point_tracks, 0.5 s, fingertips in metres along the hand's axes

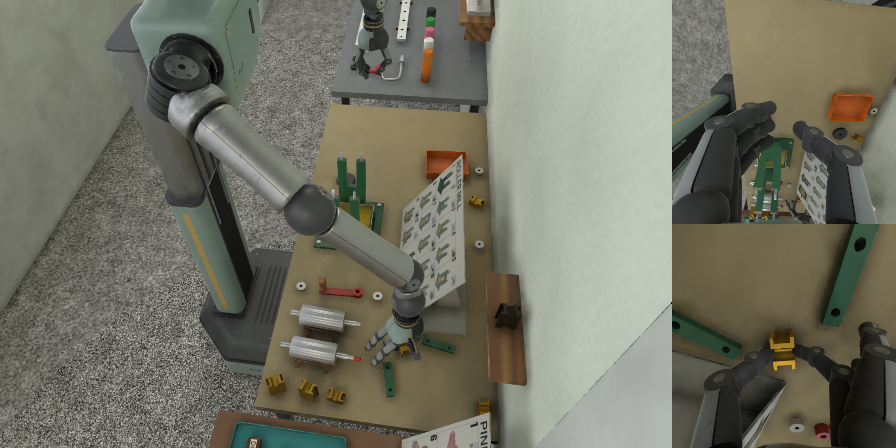R 176 319 1337, 5 63 78, -96 25 -15, 19, tips 0 -20 144, 23 87 141, 0 17 145, -23 88 141. L 116 -482 1592, 4 63 78, 99 9 -13, 20, tips 0 20 145, 23 -18 147, 0 -18 147, -23 -18 147. Base. Camera 1277, -5 -62 -78
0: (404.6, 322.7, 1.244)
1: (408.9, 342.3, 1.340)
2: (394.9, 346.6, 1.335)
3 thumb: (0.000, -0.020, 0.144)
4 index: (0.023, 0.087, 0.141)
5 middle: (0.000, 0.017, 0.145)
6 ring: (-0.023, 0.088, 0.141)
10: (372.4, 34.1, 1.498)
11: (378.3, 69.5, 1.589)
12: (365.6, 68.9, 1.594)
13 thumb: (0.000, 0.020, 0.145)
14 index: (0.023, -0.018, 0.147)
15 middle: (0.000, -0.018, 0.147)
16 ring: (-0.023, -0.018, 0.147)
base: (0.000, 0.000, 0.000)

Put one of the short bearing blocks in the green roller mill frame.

0: (403.8, 304.1, 1.186)
1: (405.7, 327.2, 1.280)
2: (396.2, 329.1, 1.278)
3 thumb: (0.000, -0.005, 0.139)
4 index: (0.023, 0.080, 0.144)
5 middle: (0.000, -0.005, 0.136)
6 ring: (-0.023, 0.079, 0.145)
10: (372.4, 34.1, 1.498)
11: (378.2, 69.5, 1.589)
12: (365.5, 68.9, 1.594)
16 ring: (-0.023, -0.017, 0.147)
